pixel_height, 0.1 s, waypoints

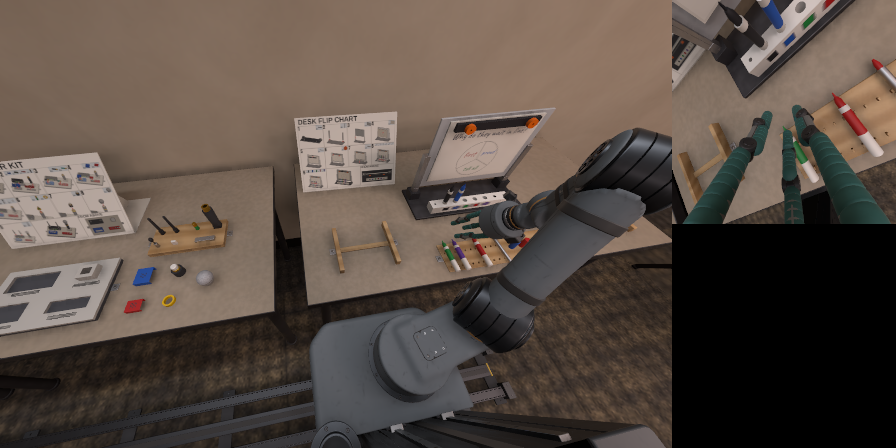R 431 646 474, -17 87 47, 96 5 26, 37. Base. Camera 733, 0 79 61, 100 0 0

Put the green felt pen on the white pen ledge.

R458231083489501497500 B500500500
